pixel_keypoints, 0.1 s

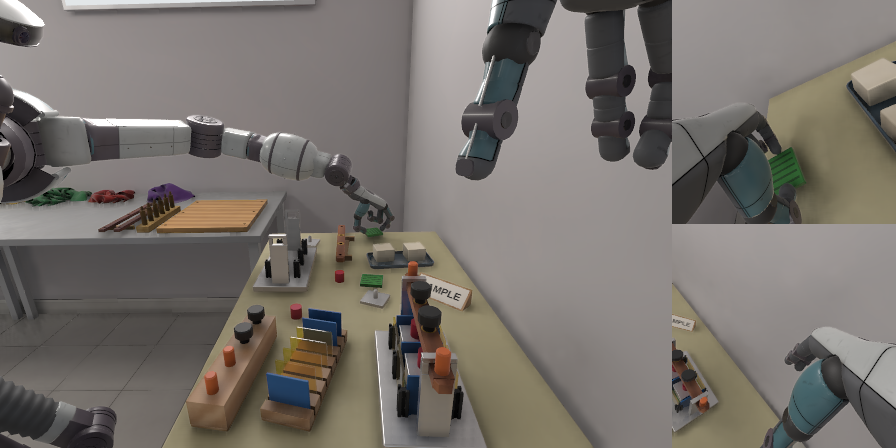R 154 -53 243, 2 95 32, 93 -14 35, 119, tips 21 -14 152, 30 130 154, 6 130 155. L 130 26 1255, 2 95 32, -96 11 -27, 30, tips 24 -23 137, 24 -93 137, 9 -54 80. Base. Camera 461, -2 -95 -32

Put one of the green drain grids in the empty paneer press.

R761103499t500500500 L532445481527497484536495480t500492498i501507498m500499499 B500500500
